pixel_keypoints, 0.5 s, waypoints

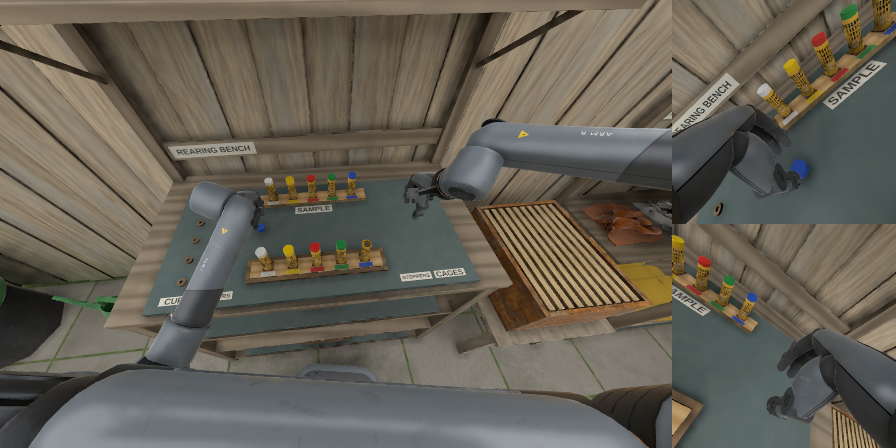R 208 -48 600, -1 60 80, -4 -80 60, 38, tips 17 19 124, 26 74 125, 6 74 125, -13 40 66. L -244 -16 694, 0 60 80, 2 80 -60, 35, tips 17 -21 123, 26 -72 125, 6 -72 124, -13 -40 67. Base. Head 3 53. Camera 621, 0 -60 -80

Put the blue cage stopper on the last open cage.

R595417507582483506576458505t500500500i500500500m500500500r500500500 L408449500419503496422479504t500500500i500500500m500500500r500500500 B500500500 E501500
